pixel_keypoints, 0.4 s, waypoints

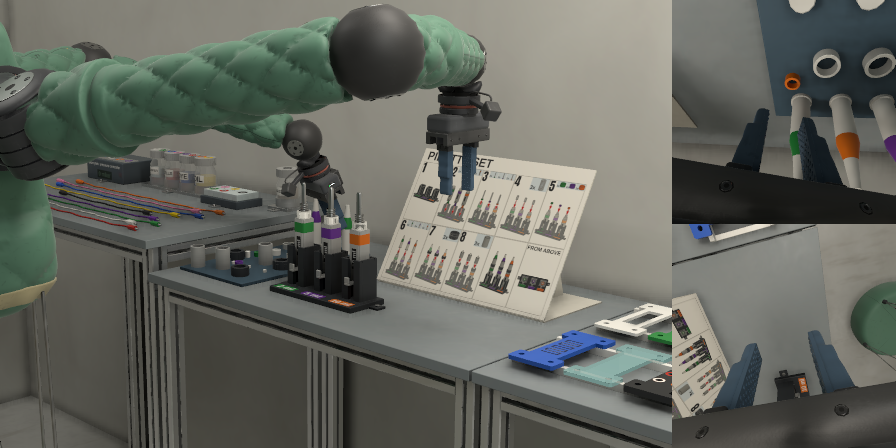R 203 -65 1862, 0 98 21, -71 15 -69, 46. L 2 -4 2474, 36 85 38, -47 -18 86, 29. Camera 591, 0 -98 -20

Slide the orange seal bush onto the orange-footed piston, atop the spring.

R621334500631437500607445500 L481444507496509507506516507
